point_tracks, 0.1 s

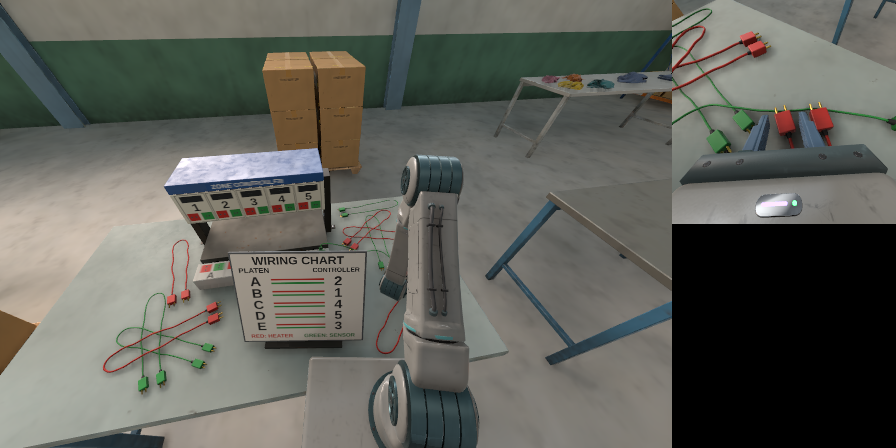R 271 188 867, 44 2 90, 82 40 -41, 42. Base. Camera 765, 0 -71 -70
0: (399.2, 277.8, 0.759)
1: (397.4, 267.6, 0.880)
2: (412.6, 275.5, 0.854)
base: (0.000, 0.000, 0.000)

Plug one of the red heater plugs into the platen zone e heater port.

0: (399.0, 278.4, 0.761)
1: (397.3, 268.2, 0.881)
2: (412.4, 276.0, 0.856)
